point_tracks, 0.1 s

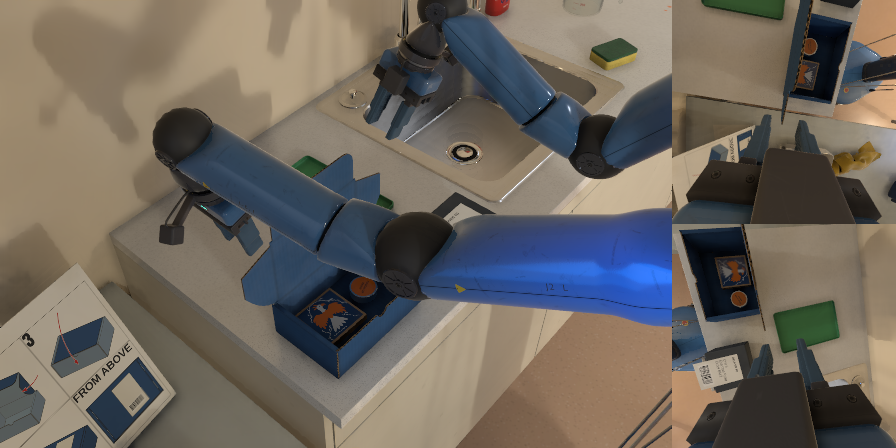R 81 -169 1274, -35 71 61, -71 -63 32, 36. L -137 18 1099, 21 55 81, 73 47 -51, 36. Base. Camera 1049, -3 -71 -71
0: (412.8, 62.9, 1.201)
1: (395.4, 132.3, 1.265)
2: (371.3, 113.0, 1.283)
10: (212.4, 187.4, 1.002)
11: (253.9, 244.9, 1.085)
12: (228.2, 226.5, 1.113)
base: (0.000, 0.000, 0.000)

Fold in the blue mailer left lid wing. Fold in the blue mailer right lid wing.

0: (409.0, 66.4, 1.202)
1: (393.8, 136.4, 1.265)
2: (369.6, 117.7, 1.284)
10: (213.4, 193.0, 1.009)
11: (254.5, 249.7, 1.092)
12: (229.0, 231.4, 1.121)
